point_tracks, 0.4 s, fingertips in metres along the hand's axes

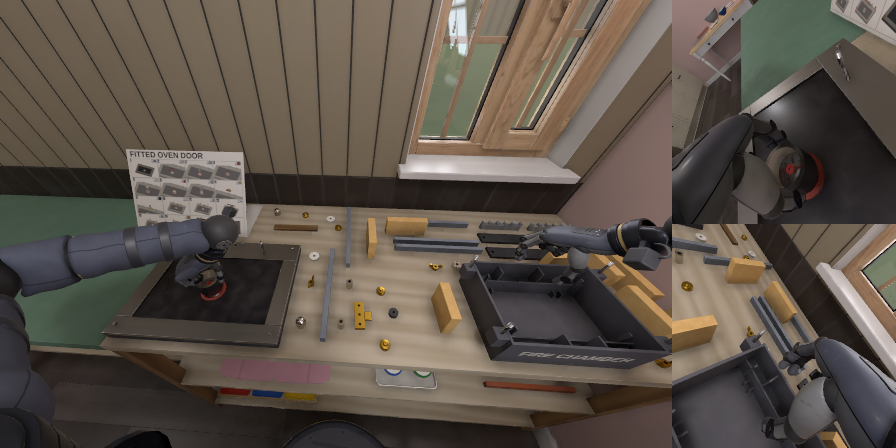R 463 97 509, 0 74 67, -45 -60 67, 63, tips 15 8 124, 23 86 126, 6 86 125, -10 40 66, -21 39 60. L -352 154 614, -1 74 67, 100 -3 4, 52, tips 16 -12 124, 24 -79 126, 6 -79 125, -10 -43 56, -22 -42 51. Base. Head 8 42. Camera 599, 0 -74 -67
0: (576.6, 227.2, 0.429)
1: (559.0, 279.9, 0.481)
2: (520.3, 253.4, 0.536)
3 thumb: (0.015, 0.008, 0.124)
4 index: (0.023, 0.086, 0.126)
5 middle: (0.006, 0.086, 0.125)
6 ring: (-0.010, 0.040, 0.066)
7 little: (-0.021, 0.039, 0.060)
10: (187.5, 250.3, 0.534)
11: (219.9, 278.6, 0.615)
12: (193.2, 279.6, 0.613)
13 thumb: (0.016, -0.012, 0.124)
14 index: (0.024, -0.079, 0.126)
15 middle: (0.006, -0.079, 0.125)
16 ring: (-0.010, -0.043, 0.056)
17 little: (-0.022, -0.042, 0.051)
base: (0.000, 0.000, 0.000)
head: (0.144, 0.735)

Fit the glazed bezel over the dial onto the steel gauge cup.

0: (576.6, 227.3, 0.429)
1: (559.1, 279.9, 0.481)
2: (520.3, 253.3, 0.537)
3 thumb: (0.015, 0.007, 0.124)
10: (187.3, 250.0, 0.534)
11: (217.0, 278.4, 0.616)
12: (195.8, 279.1, 0.614)
13 thumb: (0.017, -0.048, 0.115)
14 index: (0.022, -0.061, 0.123)
15 middle: (0.006, -0.063, 0.121)
16 ring: (-0.010, -0.042, 0.056)
17 little: (-0.021, -0.041, 0.052)
